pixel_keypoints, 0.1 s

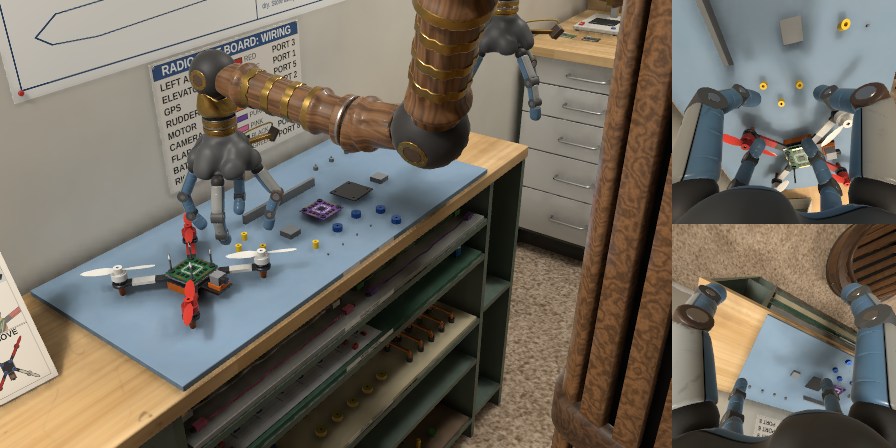R 343 -269 1546, 4 87 49, -83 30 -47, 195, tips 0 -110 179, 109 0 179, 0 109 179, -109 0 179. L -194 -6 1353, 4 87 49, 99 2 -11, 106, tips 0 68 179, 57 0 179, 0 -58 179, -54 0 179. Base. Camera 1598, -3 -87 -49

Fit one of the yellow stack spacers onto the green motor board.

R662228500 L393410508427493513371499501t500488500i487500500m500513500r512500500 B500500500
